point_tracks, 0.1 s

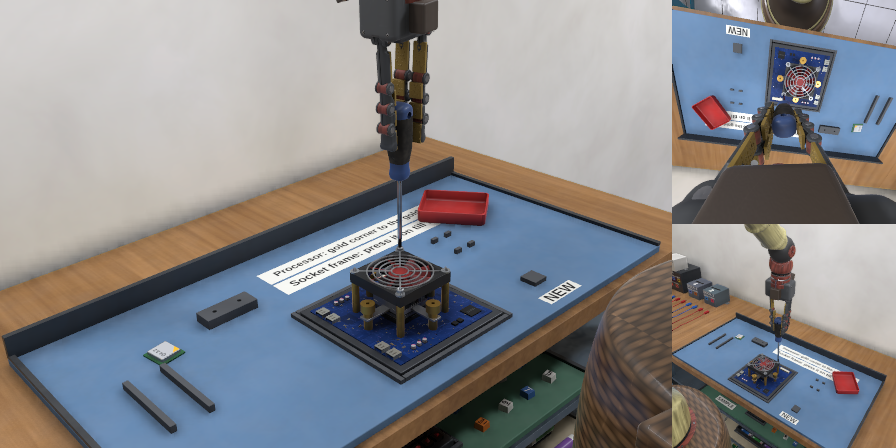R 79 -119 1022, 4 90 44, -61 37 -70, 31. Camera 596, -4 -90 -43
0: (396.9, 33.0, 0.969)
1: (408.8, 122.6, 1.040)
2: (386.3, 134.3, 1.005)

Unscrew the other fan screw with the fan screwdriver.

0: (396.8, 35.0, 0.970)
1: (407.0, 125.5, 1.037)
2: (388.4, 135.1, 1.008)
